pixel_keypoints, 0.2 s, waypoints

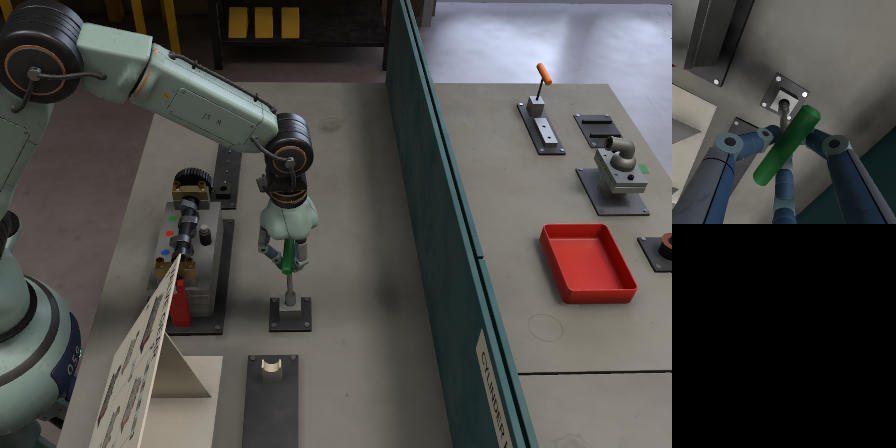R -81 67 1141, -3 74 68, 100 -1 6, 3, tips 0 -12 147, 8 7 146, -5 4 145. Base. Camera 977, 3 -73 -68

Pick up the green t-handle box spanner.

R449465487446544488456542488t500513493i489488492m510494494 B500500500
